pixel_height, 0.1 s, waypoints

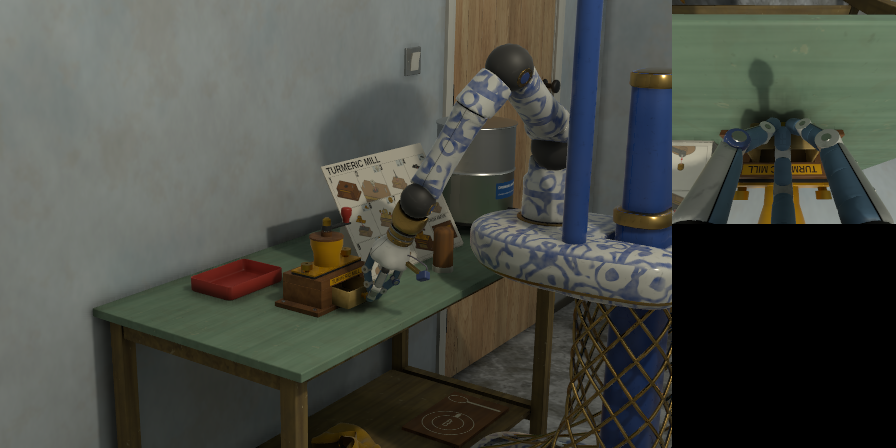R 79 706 2050, -37 89 27, -88 -23 -42, 2, tips 0 -13 150, 10 5 149, 1 -2 142. Base. Camera 750, 0 26 97, 100 0 0

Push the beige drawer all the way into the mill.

R359291036501500501498t500514493i487494493m501502501 B501500499
